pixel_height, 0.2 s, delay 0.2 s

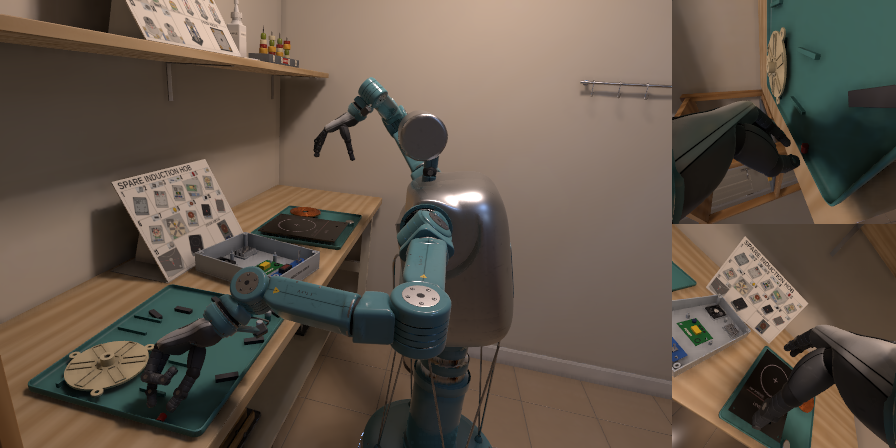R 7 200 1270, 0 100 0, -96 0 27, 96, tips 15 -12 123, 21 106 124, 4 106 125. L -249 488 514, -14 71 -69, 98 0 -21, 8, tips 15 -30 125, 16 -64 126, 6 -43 74. Base. Camera 529, 2 32 95, 100 -6 0

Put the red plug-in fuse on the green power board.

L163406026499500500501t500500500i500500500m500500500 B500500500
